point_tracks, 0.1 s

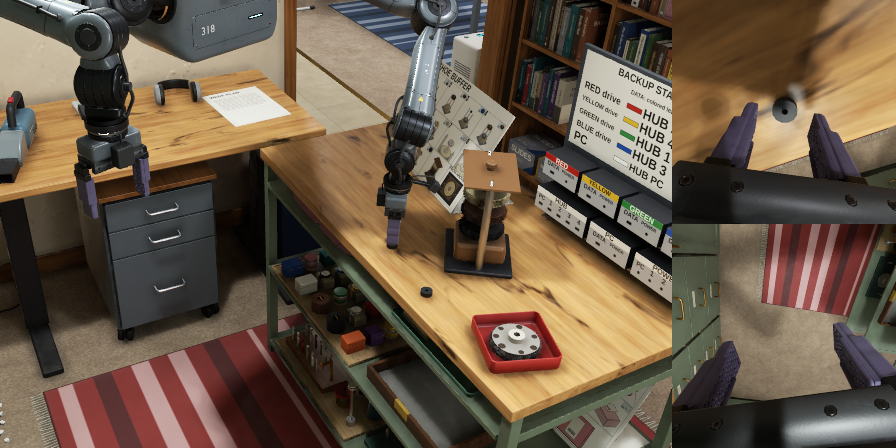R -376 -45 1352, -3 84 54, 67 -38 64, 94. L 141 19 1929, -4 84 54, -13 53 -84, 52. Base. Camera 1099, 3 -84 -54
0: (107.4, 134.0, 1.288)
1: (87.1, 209.4, 1.316)
2: (143.4, 185.4, 1.389)
10: (396.3, 188.6, 1.864)
11: (391.4, 239.0, 1.899)
12: (393.4, 223.1, 1.959)
base: (0.000, 0.000, 0.000)

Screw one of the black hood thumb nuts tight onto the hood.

0: (107.3, 133.9, 1.287)
1: (87.1, 209.4, 1.316)
2: (143.3, 185.3, 1.389)
10: (396.2, 189.4, 1.865)
11: (391.4, 239.7, 1.900)
12: (393.3, 223.8, 1.960)
